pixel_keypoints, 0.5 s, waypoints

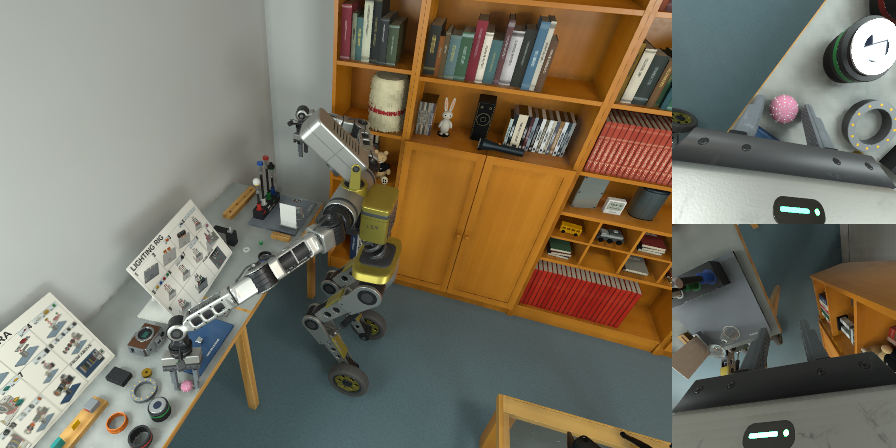R -166 -365 2039, -3 79 62, 43 -54 72, 42. L -476 512 1277, 1 95 32, -99 5 -12, 52. Base. Camera 1227, 3 -78 -62

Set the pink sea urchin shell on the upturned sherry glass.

L346690500341739500360736500 B500500500
